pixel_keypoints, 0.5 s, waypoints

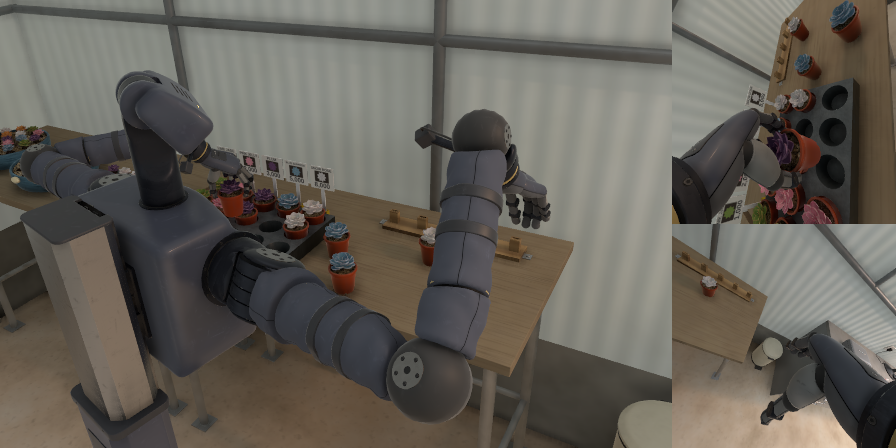R 258 14 936, 6 87 49, 69 -39 61, 96, tips 15 -12 123, 21 106 124, 4 106 125, -13 107 122, -28 104 102. L -280 -85 1600, 1 70 71, -99 13 -11, 62, tips 15 -7 124, 23 -83 125, 6 -85 125, -10 -43 56, -22 -41 51. Base. Camera 875, -6 -87 -49

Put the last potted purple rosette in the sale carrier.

R669407500t500500500 L378418521373470521398465520t501486500i499507500m500507499r500500500l501501501 B500500500
